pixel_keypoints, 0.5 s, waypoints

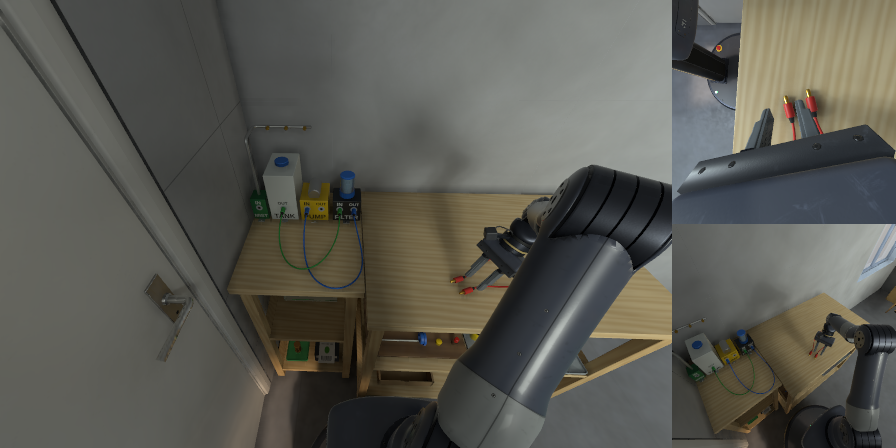R 377 150 701, -42 75 51, -33 -65 69, 34. Base. Camera 658, 0 -72 -69

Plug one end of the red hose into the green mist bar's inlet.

R663552555638607554625583551 B500500500
